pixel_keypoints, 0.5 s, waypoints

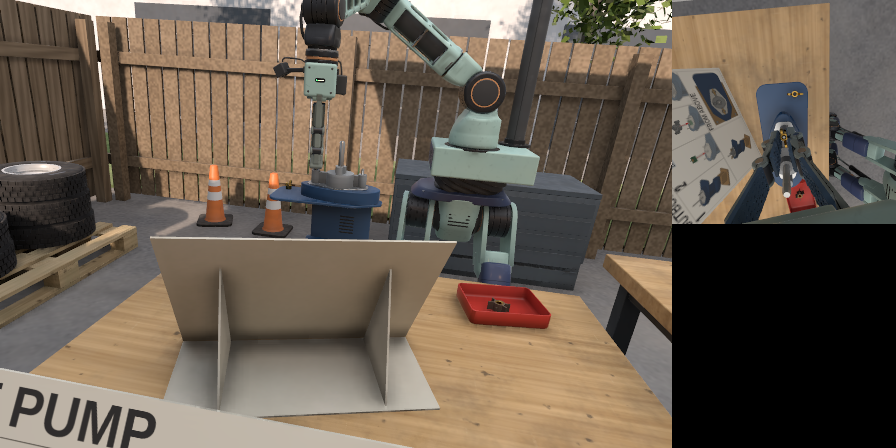R -40 -137 881, -7 94 32, -2 -32 95, 12. Base. Camera 479, 7 -94 -33

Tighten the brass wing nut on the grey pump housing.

R483310499475400513484400487 B500500500
